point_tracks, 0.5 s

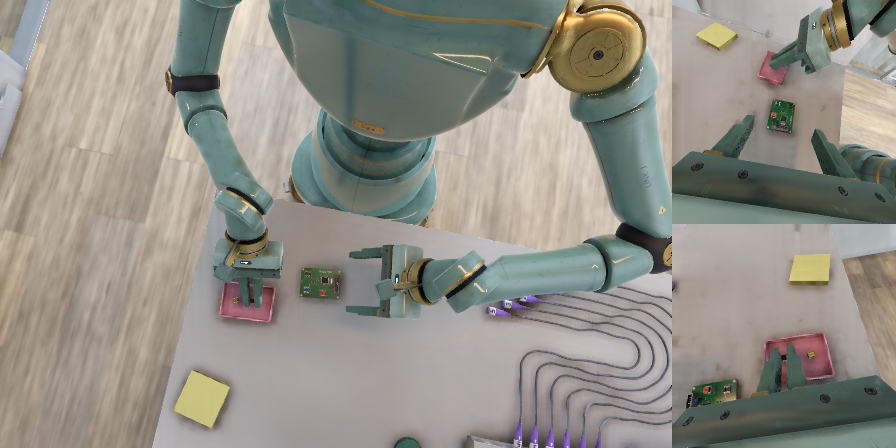R -151 136 892, -4 81 58, -100 -5 1, 9. L 34 98 835, -70 9 71, 7 -98 19, 80. Camera 943, 0 -18 -98
0: (247.0, 246.0, 0.823)
1: (259.5, 298.6, 0.892)
2: (243.5, 297.8, 0.893)
10: (413.0, 280.8, 0.750)
11: (357.1, 251.7, 0.844)
12: (353.5, 311.0, 0.826)

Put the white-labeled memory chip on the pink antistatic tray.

0: (248.7, 246.6, 0.839)
1: (258.8, 298.5, 0.908)
2: (247.9, 298.0, 0.908)
10: (412.9, 280.8, 0.750)
11: (357.0, 251.7, 0.844)
12: (353.4, 311.0, 0.826)
